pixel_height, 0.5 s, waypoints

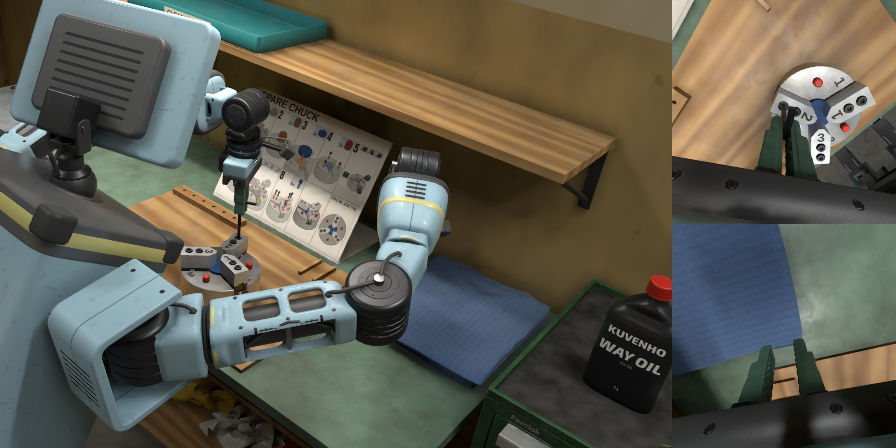R 203 731 1118, 0 100 -1, -65 0 -76, 22. L -113 711 1256, 0 100 0, -19 0 -98, 6. Base. Camera 893, 6 50 86, 99 -11 0

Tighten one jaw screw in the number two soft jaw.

R398267162 L239206182499632501494 B500500500
